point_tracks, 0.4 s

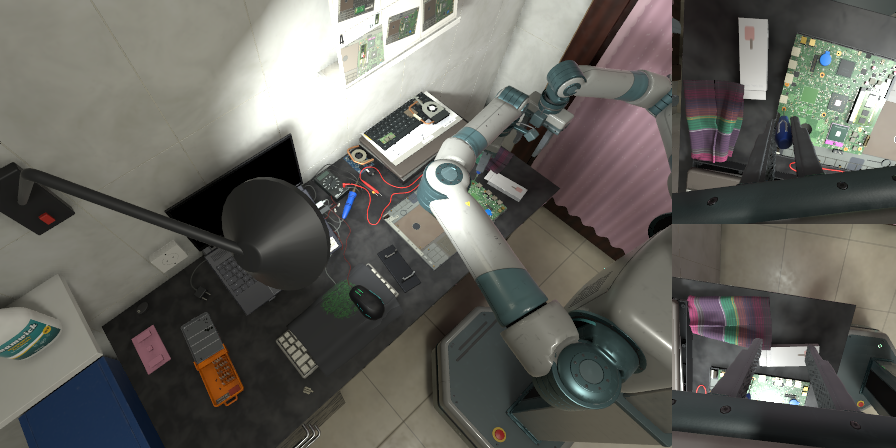R 595 -245 1211, 5 47 88, 64 66 -39, 60. L 461 -187 1225, 5 47 88, -49 78 -39, 19. Base. Camera 1131, -5 -47 -88
0: (542.0, 117.1, 1.105)
1: (515.5, 137.0, 1.227)
2: (536.9, 152.0, 1.195)
10: (493.1, 138.3, 1.119)
11: (479.3, 168.1, 1.217)
12: (483.5, 159.1, 1.233)
base: (0.000, 0.000, 0.000)

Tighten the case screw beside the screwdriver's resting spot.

0: (542.0, 117.1, 1.106)
1: (515.5, 137.1, 1.227)
2: (536.9, 152.1, 1.196)
10: (492.5, 139.2, 1.121)
11: (477.6, 164.5, 1.227)
12: (484.0, 164.1, 1.226)
